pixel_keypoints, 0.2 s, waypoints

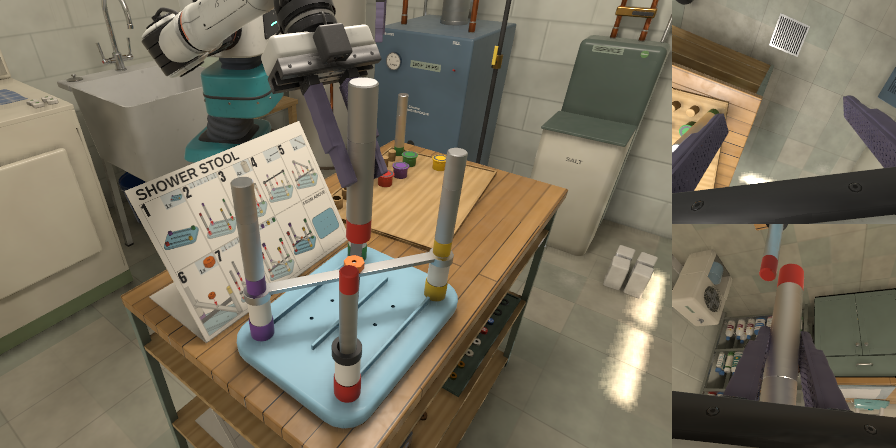R 30 -62 509, 33 94 -4, 86 -29 41, 31. L 148 -636 1465, 1 83 55, 14 -55 83, 128. Base. Camera 618, 0 -83 -55

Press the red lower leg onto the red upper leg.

R482304445507459450523452426 L545157500 B500500500
